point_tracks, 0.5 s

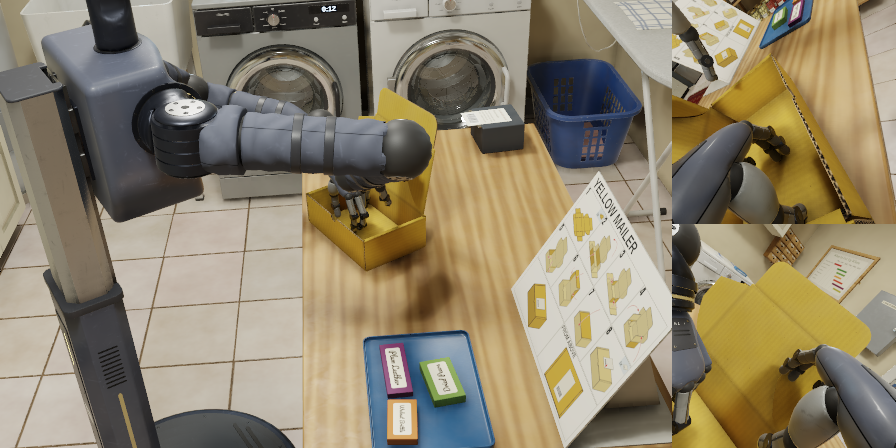R 128 -86 1828, 31 51 80, 45 -82 35, 73, tips 15 3 125, 24 91 126, 7 90 125, -10 40 66, -22 39 59. L 26 -11 1969, 7 84 54, -57 -41 71, 59, tips 15 -9 124, 24 -84 125, 7 -83 125, -10 -40 65, -21 -39 59. Base. Camera 1084, -7 -84 -55
0: (380.4, 149.6, 1.732)
1: (386.1, 200.4, 1.812)
2: (404.9, 164.9, 1.845)
3: (0.015, 0.003, 0.125)
4: (0.024, 0.091, 0.126)
5: (0.007, 0.090, 0.125)
6: (-0.010, 0.040, 0.066)
7: (-0.022, 0.039, 0.059)
10: (342.7, 172.5, 1.904)
11: (336.4, 211.3, 1.997)
12: (356.6, 225.5, 1.941)
13: (0.015, -0.009, 0.124)
14: (0.024, -0.084, 0.125)
15: (0.007, -0.083, 0.125)
16: (-0.010, -0.040, 0.065)
17: (-0.021, -0.039, 0.059)
base: (0.000, 0.000, 0.000)

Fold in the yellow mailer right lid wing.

0: (379.8, 158.9, 1.697)
1: (383.3, 212.4, 1.772)
2: (397.1, 175.6, 1.816)
5: (0.006, 0.093, 0.125)
6: (-0.010, 0.041, 0.066)
10: (341.7, 178.0, 1.916)
11: (335.4, 216.8, 2.008)
12: (355.1, 230.6, 1.952)
13: (0.015, -0.010, 0.124)
15: (0.006, -0.083, 0.125)
16: (-0.010, -0.040, 0.064)
